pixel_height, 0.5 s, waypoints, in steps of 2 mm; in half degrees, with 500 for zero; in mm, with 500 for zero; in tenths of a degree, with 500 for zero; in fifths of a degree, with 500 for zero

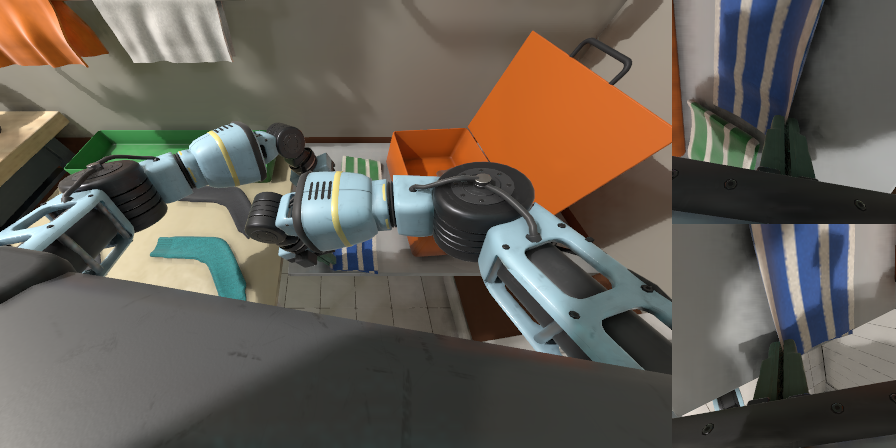R -15 505 221, 48 88 1, 88 -48 2, 2. L -15 506 431, 48 88 1, -88 48 -1, 2. Base. Head 9 57. Camera 1307, 0 84 54, 100 0 0

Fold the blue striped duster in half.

R329258402499500499510 L331192402501500500515 E500500
